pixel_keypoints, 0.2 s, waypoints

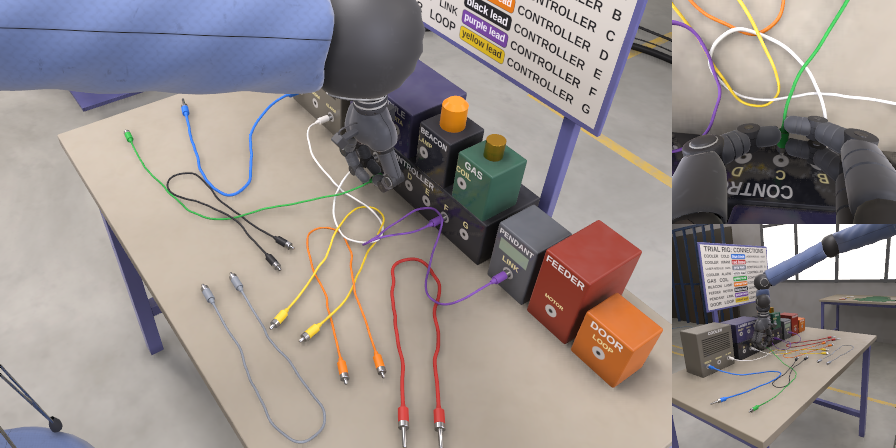R 72 -85 1266, 7 67 73, -59 -57 58, 4, tips 0 -15 159, 15 9 160, -15 13 161. Base. Camera 874, 0 -71 -70

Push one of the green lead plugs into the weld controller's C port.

R536359502541435503536428501t500513492i500491494m500489494 B500500500
